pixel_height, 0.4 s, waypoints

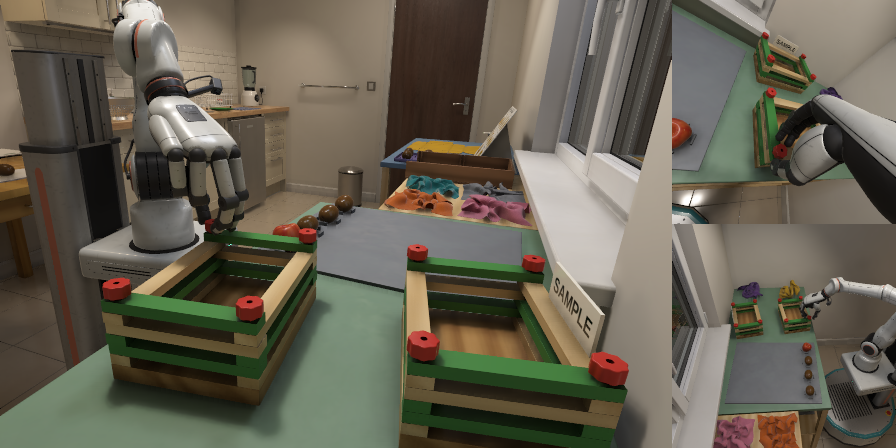R -193 217 649, 0 100 0, 73 0 -68, 35, tips 21 38 177, 34 95 178, 9 95 178, -14 58 90, -31 56 81. Base. Camera 347, 1 32 95, 100 -4 0

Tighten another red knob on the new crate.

R196209157499484500499t501500500i500500500m500500500r500500503l501500503 B500500500
